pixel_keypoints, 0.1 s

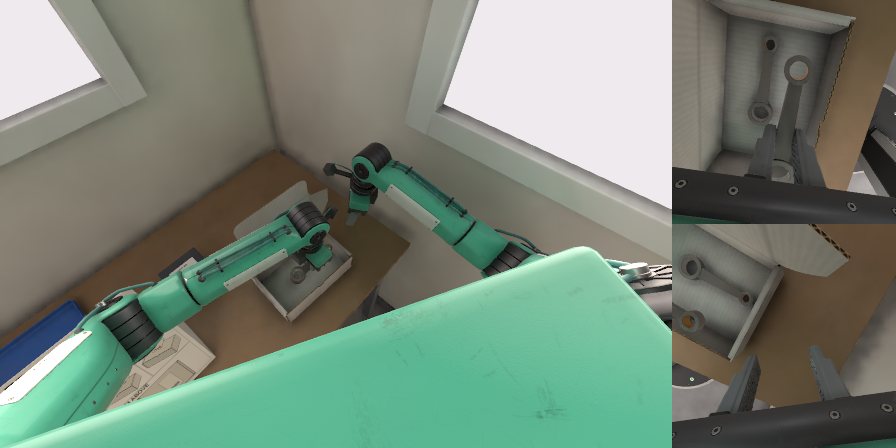R 44 -32 842, -18 52 84, 10 -83 54, 51. L -69 105 794, -5 51 86, 70 63 -34, 17. Base. Camera 1654, 0 -55 -84

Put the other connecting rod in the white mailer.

R525443500 L479525522482558524477552516 B500500500
